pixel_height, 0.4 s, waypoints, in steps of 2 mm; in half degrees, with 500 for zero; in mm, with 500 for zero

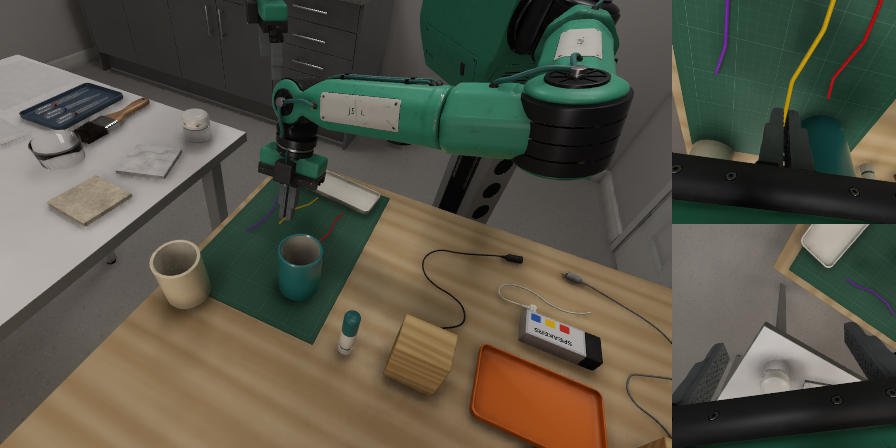R -107 312 787, 0 100 0, 32 0 -95, 110. L -46 480 509, -9 97 -24, 94 0 -35, 3. Camera 1365, 7 70 71, 100 -10 0

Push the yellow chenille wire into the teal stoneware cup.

R270060527500500500500 L284187491453500517497
